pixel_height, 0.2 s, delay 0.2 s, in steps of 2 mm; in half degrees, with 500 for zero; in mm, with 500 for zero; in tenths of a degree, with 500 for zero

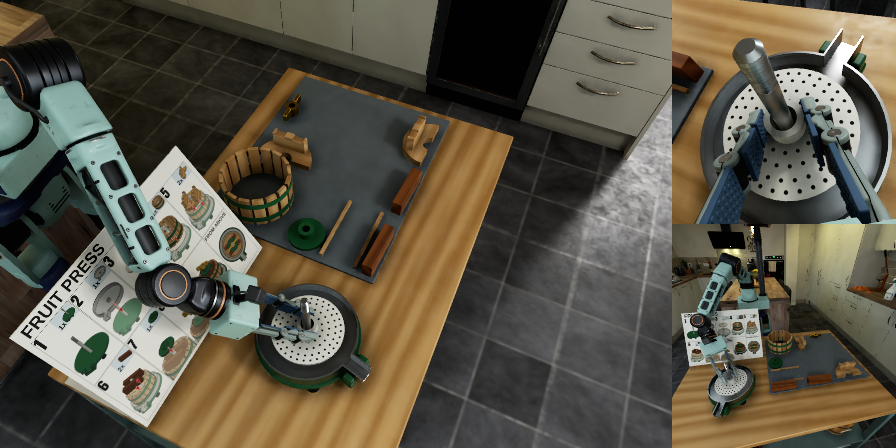R -66 902 397, 72 69 9, 12 -1 -99, 37. Base. Camera 1867, 0 82 57, 100 0 0

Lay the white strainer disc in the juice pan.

R301323480501500500463
